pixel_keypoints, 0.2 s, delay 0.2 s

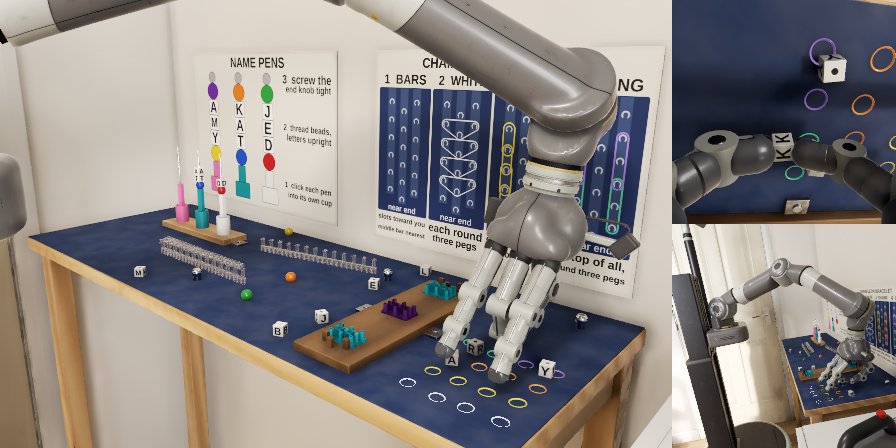R 210 130 720, -16 96 24, -63 9 -77, 10, tips 0 -18 157, 30 105 171, 0 15 160, -30 111 168. Base. Camera 336, 0 -97 -26

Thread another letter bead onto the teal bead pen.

R704536507683674502677681513t500502499i500500500m500497498r500503498 B500500500
